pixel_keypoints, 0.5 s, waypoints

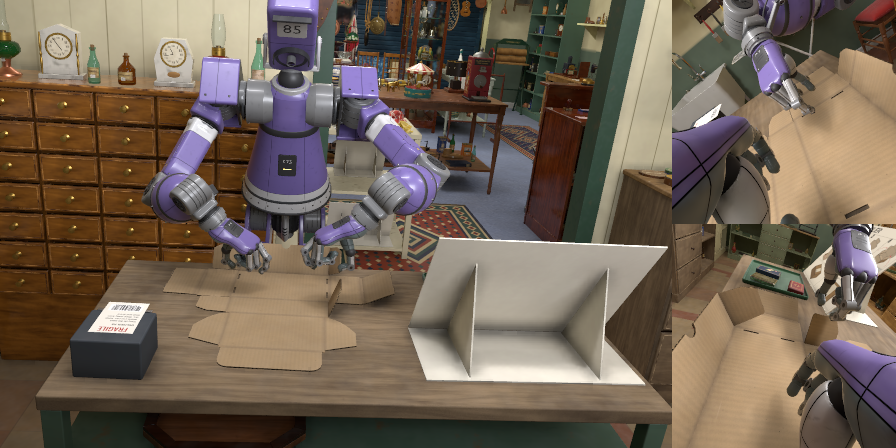R -206 105 1416, 2 83 55, 95 15 -26, 38, tips 15 10 116, 15 83 116, 6 43 74, -10 40 66. L -20 104 1341, -14 94 31, 98 10 16, 29, tips 16 -17 108, 16 -77 109, 6 -44 75, -10 -40 66. Base. Camera 630, 7 -94 -33

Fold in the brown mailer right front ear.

R380467537386533529400536521t501507490i501495491m500501500r500499500 L476473554486549547460548547t499508508i498493507m500500500r500500500 B500500500
